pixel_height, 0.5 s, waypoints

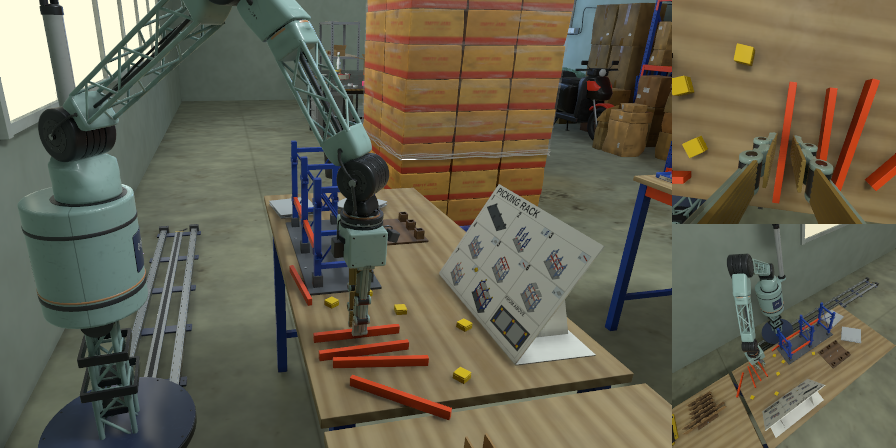R 57 617 965, 0 100 0, 21 0 -98, 24. Base. Camera 658, 0 37 93, 100 -1 0

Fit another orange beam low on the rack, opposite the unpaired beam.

R356324032500500500500 B500500500
